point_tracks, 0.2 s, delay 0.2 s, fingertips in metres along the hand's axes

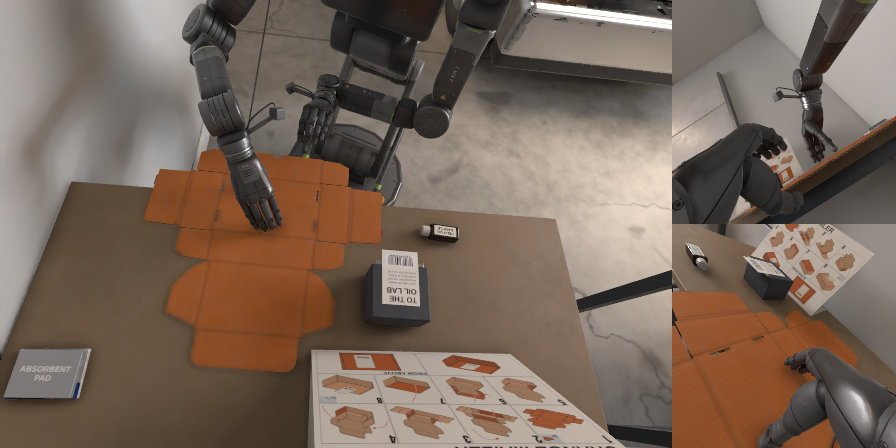R -157 -51 831, 2 39 92, 40 84 -37, 96, tips 15 -12 123, 21 105 124, 4 107 125, -13 107 122, -28 104 102. L -80 -203 905, -24 97 -8, -2 8 100, 63, tips 15 -7 124, 21 -86 125, 4 -86 125, -13 -87 122, -28 -89 109. Base. Camera 1570, 10 -41 -90
0: (255.3, 173.9, 0.720)
1: (258.8, 180.9, 0.852)
2: (275.5, 221.9, 0.809)
3 thumb: (0.015, -0.012, 0.123)
4 index: (0.021, 0.105, 0.124)
5 middle: (0.004, 0.107, 0.125)
6 ring: (-0.013, 0.107, 0.122)
7 little: (-0.028, 0.104, 0.102)
10: (314.5, 97.5, 0.915)
11: (304.1, 147.1, 0.946)
12: (301.9, 137.0, 0.863)
13 thumb: (0.015, -0.007, 0.124)
14 index: (0.021, -0.086, 0.125)
15 middle: (0.004, -0.086, 0.125)
16 ring: (-0.013, -0.087, 0.122)
17 little: (-0.028, -0.089, 0.109)
base: (0.000, 0.000, 0.000)

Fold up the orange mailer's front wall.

0: (254.6, 173.9, 0.720)
1: (258.2, 180.9, 0.852)
2: (274.9, 221.9, 0.809)
7 little: (-0.029, 0.105, 0.102)
10: (295.6, 115.5, 0.923)
11: (285.2, 164.3, 0.946)
12: (282.0, 153.3, 0.863)
13 thumb: (0.015, -0.008, 0.124)
